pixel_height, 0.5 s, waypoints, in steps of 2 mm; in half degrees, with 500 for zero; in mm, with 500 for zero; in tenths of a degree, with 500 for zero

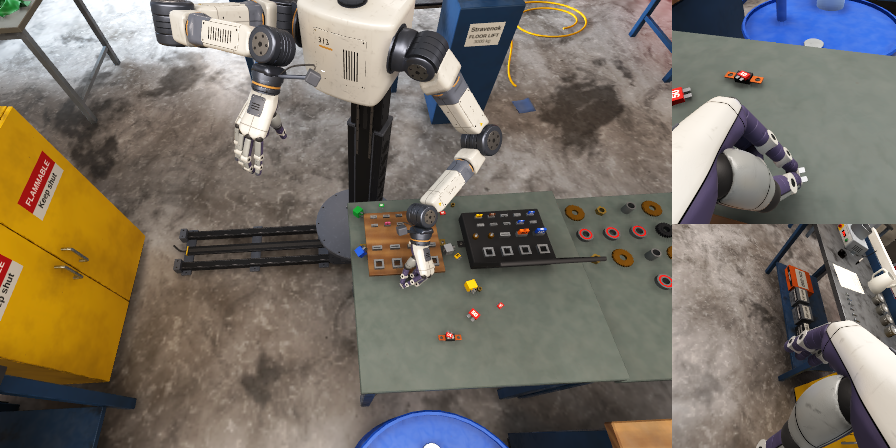R -178 639 569, 0 100 0, -46 0 -89, 96, tips 15 -12 123, 21 106 124, 4 106 125, -13 107 122, -28 104 102. L 175 1095 418, -48 82 -32, -55 0 83, 0, tips 14 -38 125, 17 -52 126, 6 -44 65, -10 -42 58, -22 -41 53. Base. Camera 2019, -3 86 50, 100 4 0

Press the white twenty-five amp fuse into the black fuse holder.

R269151690 L397269468464536467500t501493498i501507498m500500500r500500500l500500500 B500500500
